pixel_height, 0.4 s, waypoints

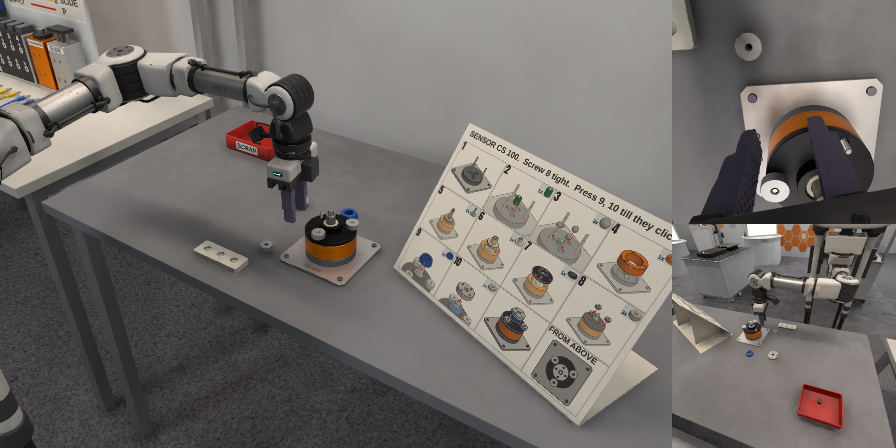R -75 593 912, 1 100 1, 40 -1 92, 35. Base. Camera 693, 0 57 82, 100 0 0

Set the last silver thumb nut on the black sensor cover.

R265229050500538501500 B500500500
